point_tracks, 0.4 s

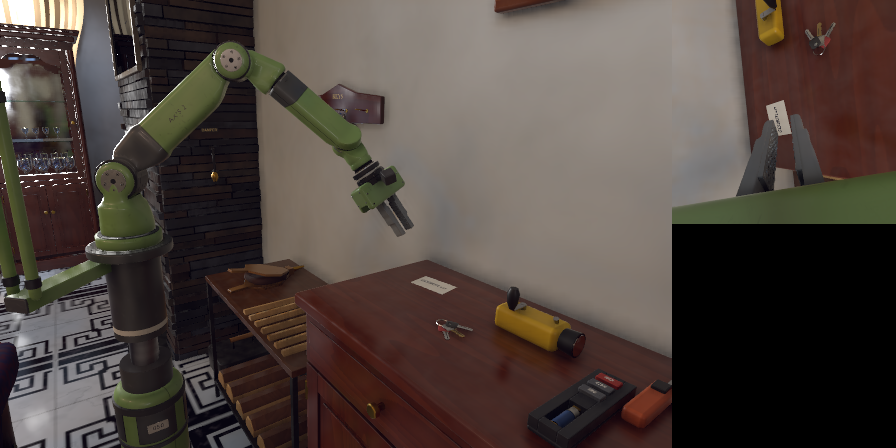R 153 19 891, 55 83 8, -70 52 -49, 19. Camera 1216, 1 -96 -26
0: (375.4, 185.3, 0.882)
1: (411.2, 227.2, 0.901)
2: (400.2, 236.6, 0.882)

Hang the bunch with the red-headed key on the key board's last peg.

0: (398.7, 221.2, 0.824)
1: (435.2, 268.7, 0.831)
2: (426.4, 276.9, 0.804)
